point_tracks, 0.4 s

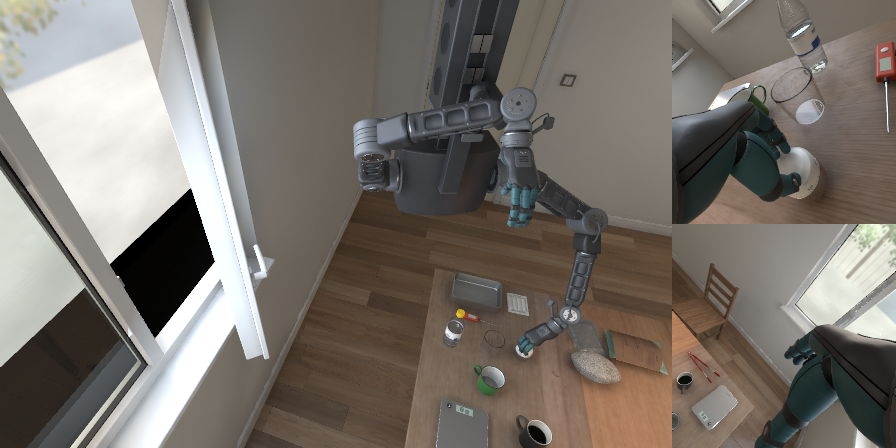R 417 -43 861, 0 75 66, 0 66 -75, 96, tips 15 -12 123, 21 106 124, 4 106 125, -13 107 122. L 777 495 1490, -1 75 66, 95 -20 24, 29, tips 19 -27 123, 21 -71 125, 3 -72 124, -13 -71 122. Camera 1435, 0 -75 -67
0: (530.7, 160.8, 0.781)
1: (504.1, 190.0, 0.904)
2: (522.2, 221.0, 0.818)
3: (0.015, -0.012, 0.123)
4: (0.021, 0.106, 0.124)
5: (0.004, 0.106, 0.125)
6: (-0.013, 0.107, 0.122)
10: (537.0, 328.3, 1.411)
11: (531.1, 343.2, 1.496)
12: (521.1, 346.6, 1.485)
13: (0.019, -0.027, 0.123)
14: (0.021, -0.071, 0.125)
15: (0.003, -0.072, 0.124)
16: (-0.013, -0.071, 0.122)

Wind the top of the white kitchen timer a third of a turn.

0: (530.4, 160.8, 0.782)
1: (503.8, 189.9, 0.905)
2: (521.8, 221.0, 0.819)
10: (534.7, 329.0, 1.426)
11: (527.8, 344.2, 1.509)
12: (520.6, 346.2, 1.502)
13: (0.016, -0.034, 0.122)
14: (0.020, -0.065, 0.124)
15: (0.004, -0.069, 0.124)
